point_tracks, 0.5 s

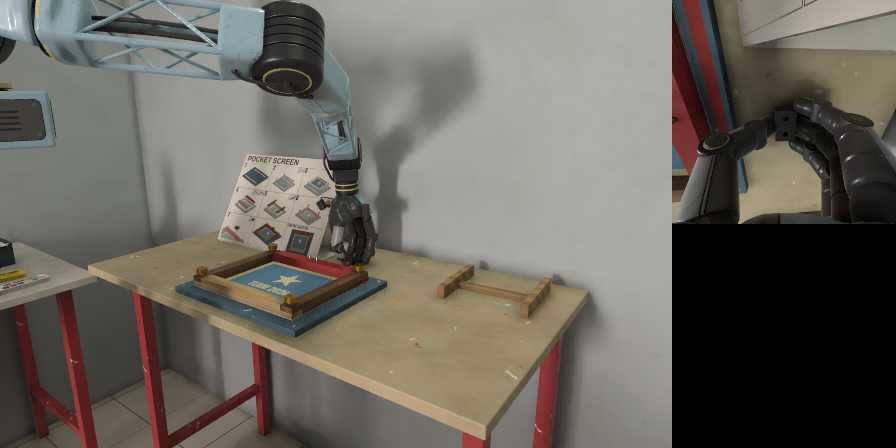R 43 89 1298, 8 96 28, 65 -26 71, 22, tips 0 -21 174, 30 21 178, 0 24 178, -30 19 176. Camera 433, -2 -97 -25
0: (347.8, 213.0, 1.265)
1: (346.1, 258.7, 1.283)
2: (355.8, 253.9, 1.313)
3: (0.000, -0.021, 0.174)
4: (0.030, 0.021, 0.178)
5: (0.000, 0.024, 0.178)
6: (-0.030, 0.019, 0.176)

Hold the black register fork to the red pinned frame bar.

0: (347.6, 214.1, 1.265)
1: (347.7, 258.9, 1.289)
2: (353.9, 255.8, 1.308)
3: (0.000, 0.004, 0.162)
4: (0.030, 0.008, 0.173)
5: (0.000, 0.007, 0.172)
6: (-0.030, 0.007, 0.172)
